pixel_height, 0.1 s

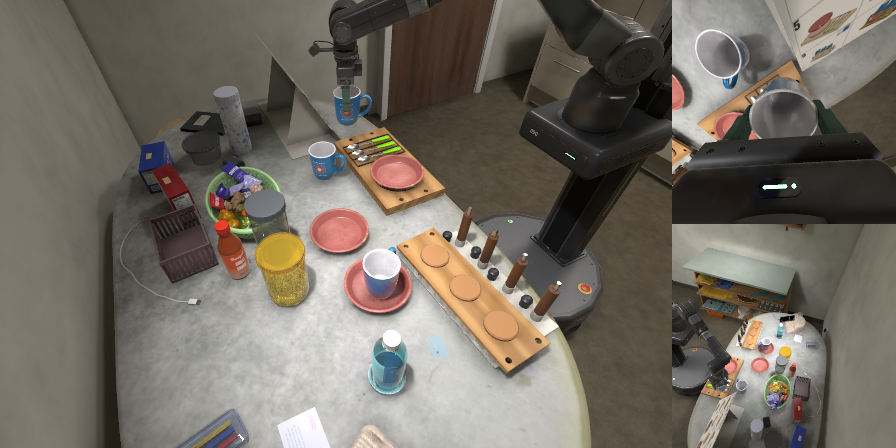R 6 553 1029, 0 100 0, 6 0 100, 81. Base. Camera 748, -4 73 68, 100 5 0

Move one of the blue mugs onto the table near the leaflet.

R348094177500470500490
